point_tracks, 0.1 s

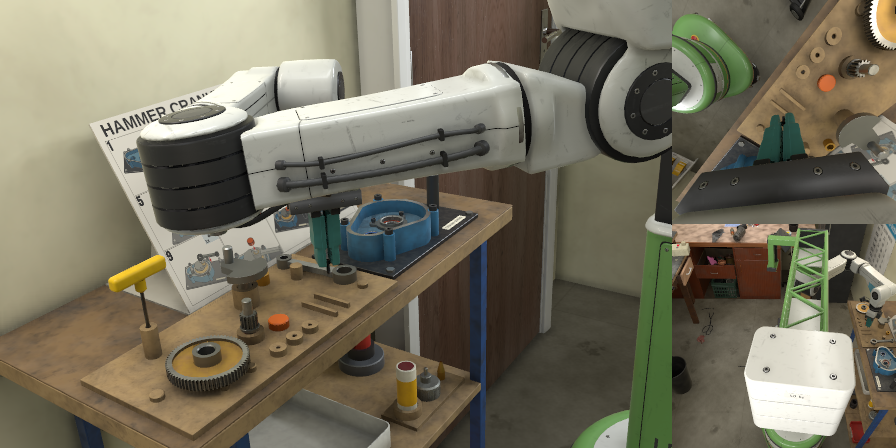R -12 41 1015, 7 92 38, -97 16 -20, 7. Base. Camera 1376, -7 -92 -38
0: (318.9, 169.1, 0.969)
1: (335.6, 251.9, 1.018)
2: (316.2, 255.1, 1.012)
base: (0.000, 0.000, 0.000)

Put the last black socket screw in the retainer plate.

0: (337.0, 154.1, 1.008)
1: (349.8, 234.8, 1.056)
2: (336.2, 237.2, 1.051)
